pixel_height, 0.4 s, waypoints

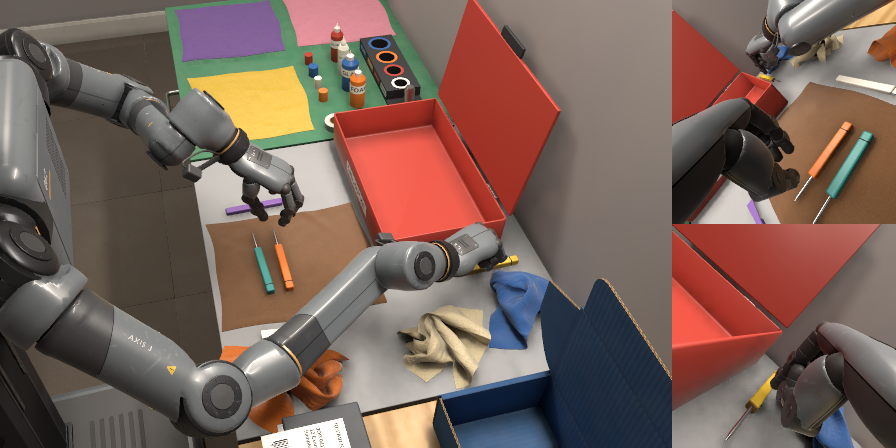R 256 931 812, 40 88 26, 73 -48 49, 0, tips 24 44 81, 24 48 124, 6 44 75, -13 40 67. L -103 882 873, 3 100 0, -99 3 12, 18, tips 17 -29 123, 25 -64 125, 6 -64 124, -13 -40 67. Base. Camera 971, 0 72 69, 100 -1 0

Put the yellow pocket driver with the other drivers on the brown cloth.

R480260041t500500499i500499500m500500500r500500500 L263193098501550501501t500501500i500500500m500501500r500500499 B500500500
